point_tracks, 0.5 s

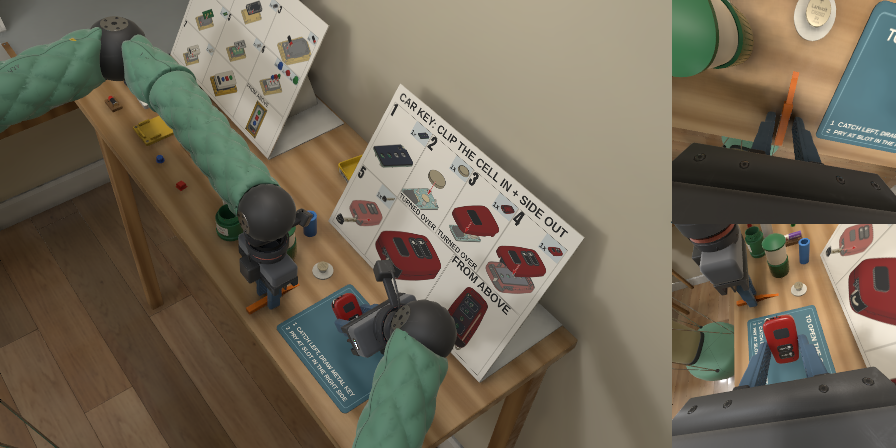R 30 150 1231, -42 2 91, 81 -43 39, 39. L -117 122 1341, -6 67 74, 58 62 -52, 25. Base. Camera 1116, 1 -65 -76
0: (390.5, 325.1, 1.122)
1: (338.6, 326.7, 1.220)
2: (368.6, 308.8, 1.243)
10: (266.6, 249.0, 1.252)
11: (274.3, 302.6, 1.329)
12: (260.3, 285.3, 1.353)
base: (0.000, 0.000, 0.000)

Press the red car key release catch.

0: (390.6, 325.2, 1.122)
1: (340.7, 325.6, 1.221)
2: (366.7, 310.0, 1.241)
10: (269.5, 205.1, 1.202)
11: (290.0, 272.7, 1.251)
12: (275.9, 260.8, 1.284)
